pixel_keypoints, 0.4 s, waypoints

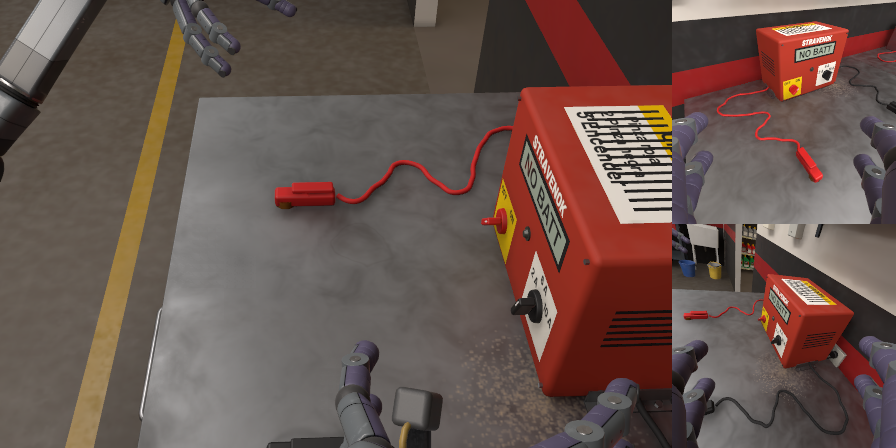R 100 124 477, 42 -29 86, 91 7 -42, 151, tips 22 -87 176, 22 87 176, -22 87 176, -22 -87 176. L -106 -277 966, 80 60 2, -46 64 -62, 151, tips 22 88 176, 22 -88 176, -22 -88 176, -22 88 176. Camera 710, 1 -72 -69

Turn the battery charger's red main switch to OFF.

L358134497397247505455171495t500488500i500512500m500512500r500488500
